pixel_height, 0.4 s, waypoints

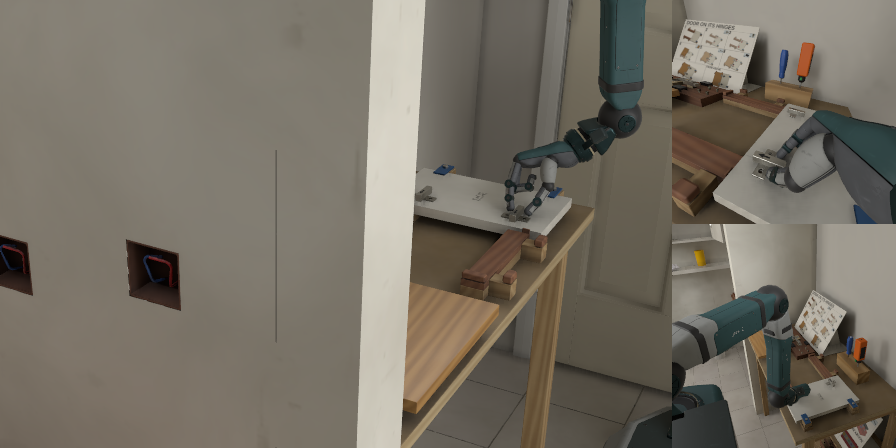R 346 773 1814, -33 83 -46, -88 -9 46, 10, tips 16 29 124, 15 61 126, 7 45 62. Base. Camera 825, 1 41 91, 100 -2 0

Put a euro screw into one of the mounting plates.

R526191076500500499500t500502500i500503499m500499504 B500500500
